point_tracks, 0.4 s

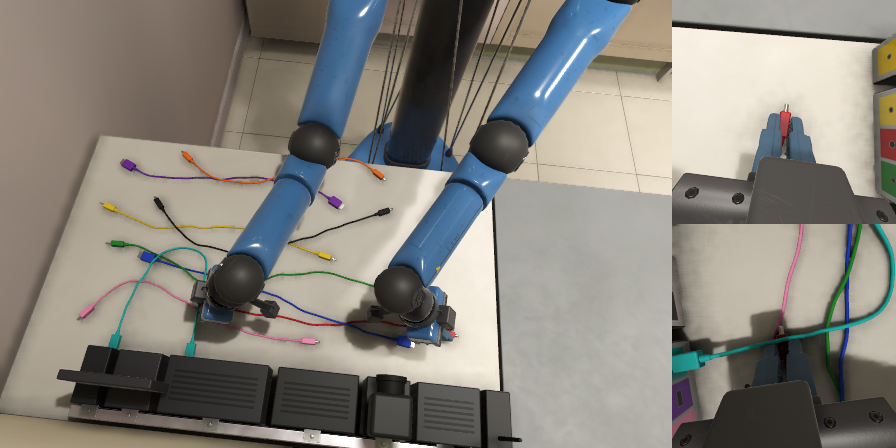R -248 158 873, -45 33 83, 8 -91 41, 11. L 210 207 868, 50 47 73, -23 88 -40, 10. Base. Camera 888, 3 -41 -91
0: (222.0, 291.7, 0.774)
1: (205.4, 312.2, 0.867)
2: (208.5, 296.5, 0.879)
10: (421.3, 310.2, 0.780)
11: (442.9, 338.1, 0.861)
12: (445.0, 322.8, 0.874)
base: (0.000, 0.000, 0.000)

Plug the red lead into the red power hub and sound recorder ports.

0: (222.4, 291.3, 0.773)
1: (206.3, 309.0, 0.869)
2: (208.3, 298.9, 0.877)
10: (421.5, 310.1, 0.779)
11: (443.4, 335.5, 0.862)
12: (444.8, 325.3, 0.870)
